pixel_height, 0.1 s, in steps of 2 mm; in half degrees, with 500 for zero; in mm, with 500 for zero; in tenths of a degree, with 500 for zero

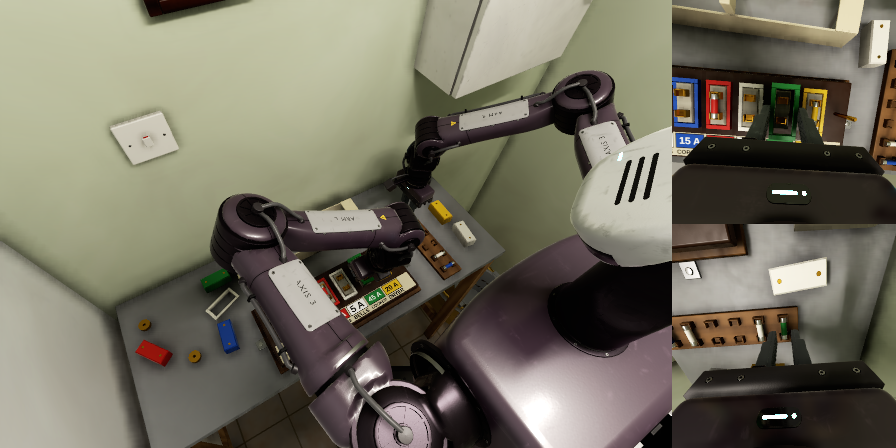R 228 827 634, 0 100 0, -52 0 86, 20. L 84 802 419, -19 93 31, 86 0 51, 39. Base. Camera 1734, 1 82 57, 100 -2 0

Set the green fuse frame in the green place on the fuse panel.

R406207454 L362267466500500500495 B500500500
